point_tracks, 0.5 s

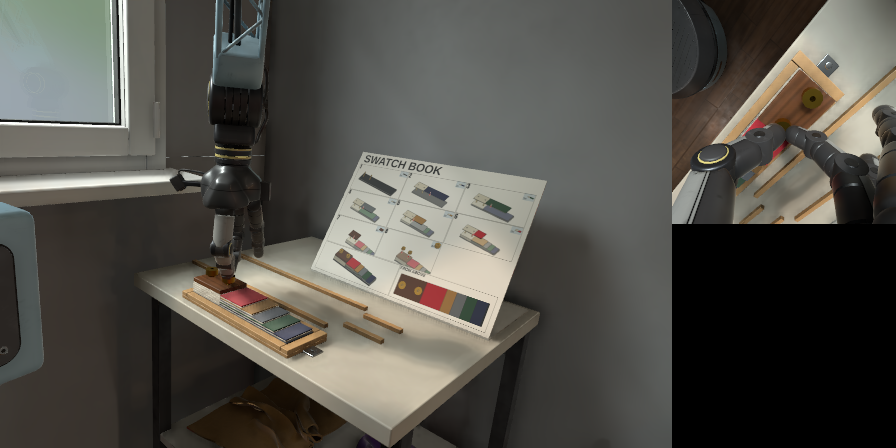R -187 70 818, -9 97 24, 5 -23 97, 0, tips 0 -11 175, 30 100 174, 0 11 178, -30 101 174. Camera 1158, 9 -97 -24
0: (230.7, 195.9, 0.789)
1: (226.6, 264.9, 0.808)
2: (229.8, 261.3, 0.827)
3: (0.000, -0.011, 0.175)
4: (0.030, 0.100, 0.174)
5: (0.000, 0.011, 0.178)
6: (-0.030, 0.101, 0.174)

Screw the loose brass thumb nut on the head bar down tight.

0: (230.6, 196.8, 0.789)
1: (222.4, 264.2, 0.814)
2: (234.0, 263.7, 0.821)
3: (0.000, 0.010, 0.164)
4: (0.030, 0.095, 0.176)
5: (0.000, -0.023, 0.158)
6: (-0.030, 0.099, 0.175)
